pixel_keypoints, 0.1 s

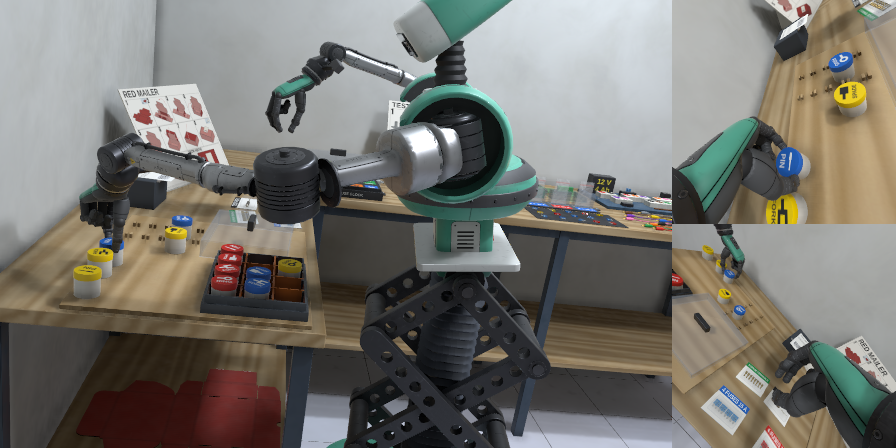R -128 -244 1673, -14 95 28, -94 -3 -35, 16, tips 15 31 124, 24 62 125, 6 62 125, -10 40 66, -22 39 59. L -430 30 1272, -13 95 29, 53 32 -79, 26, tips 15 -18 124, 15 -74 126, 6 -43 74, -10 -40 66, -22 -39 60. Camera 1298, 13 -95 -28

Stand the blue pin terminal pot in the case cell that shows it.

R454283500456355501441353499t500501500i500499500m500499500r500500500l500500500 L278431500279525505274518495t501488498i501512497m500500497r500500497l501500497
